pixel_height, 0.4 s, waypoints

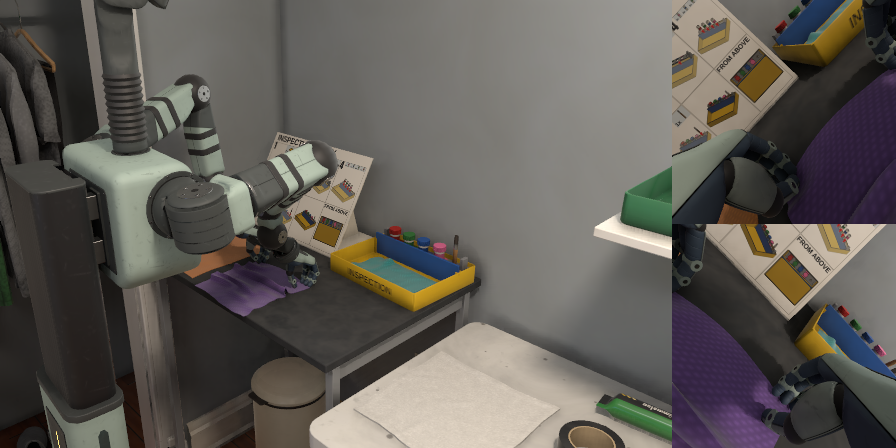R -95 745 1430, -6 99 9, 74 -1 67, 16, tips 13 27 104, 18 55 105, 4 56 104, -11 57 102. L -209 745 1559, 9 99 -8, -75 1 -66, 2, tips 14 -37 100, 17 -50 103, 4 -53 103, -11 -54 103. Base. Camera 757, 0 38 93, 100 0 0

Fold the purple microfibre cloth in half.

R296282010500499500490t501509497i500495498m500499500r500494500 L258261010500500500504t500501502i500500501m500500501r500503500 B499500500
